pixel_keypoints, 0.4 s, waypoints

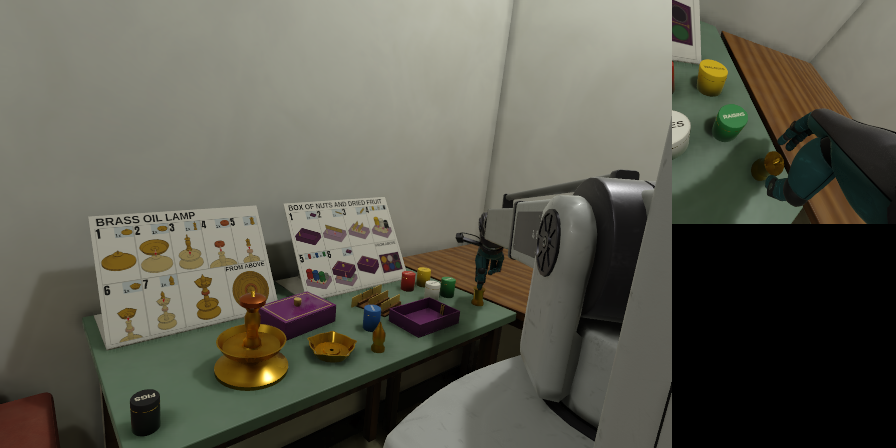R 435 174 1240, -6 97 22, 36 -18 92, 47, tips 15 17 122, 24 78 123, 6 78 123, -9 31 79, -18 32 71. Base. Camera 493, 6 -97 -22

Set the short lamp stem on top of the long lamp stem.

R646544506641606511640596502t500505500i500494500m500493500r500500499l501500500 B500500500
